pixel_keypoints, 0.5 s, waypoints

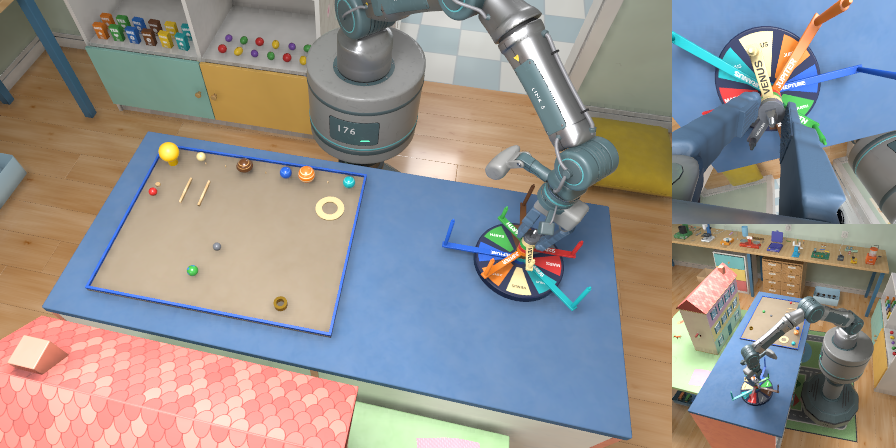R 409 17 1055, -7 49 87, -74 -61 28, 30. Base. Camera 1009, -1 -56 -83

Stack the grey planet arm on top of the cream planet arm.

R712466499700523498676497501
